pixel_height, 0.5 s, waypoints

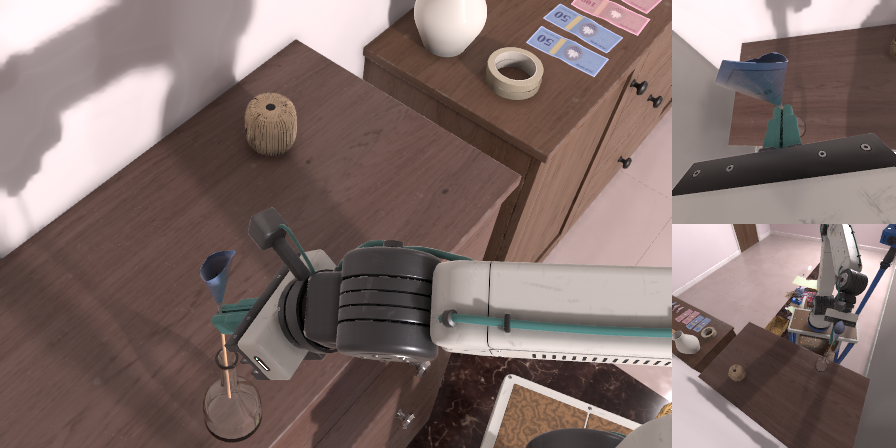R -67 713 414, -61 71 35, 49 -1 87, 1. Camera 956, 4 80 60, 100 -5 0

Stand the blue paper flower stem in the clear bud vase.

R231340200500500500499
